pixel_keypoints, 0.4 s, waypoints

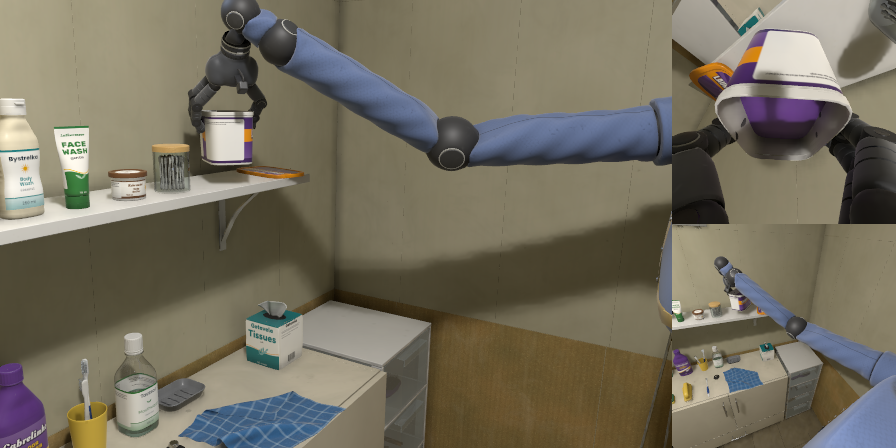R -253 -234 1314, -25 68 69, -92 7 -40, 96, tips 0 -63 177, 15 56 178, -15 56 178. Camera 717, 2 -98 -22

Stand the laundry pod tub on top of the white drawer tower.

R442280595447341587411342582t500518500i500484499m500483499
